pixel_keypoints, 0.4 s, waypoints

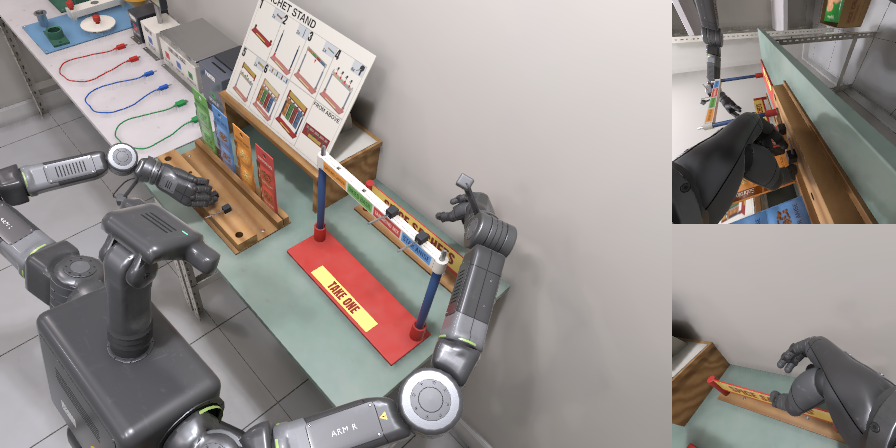R 245 -30 1106, -50 5 87, 76 -46 46, 36, tips 15 21 124, 24 72 125, 7 72 125, -10 40 66, -22 39 59. L -324 -76 1309, 60 0 80, -65 -59 48, 15, tips 15 -25 124, 15 -67 125, 6 -43 74, -10 -40 66, -22 -39 59. Base. Camera 1003, 5 -66 -75

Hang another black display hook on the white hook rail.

R653472499t500500500i500499500m500500500r500500500l500500500 L336452505374451503379459506t500494500i500507500m500500499r500500500l500500500 B500500500
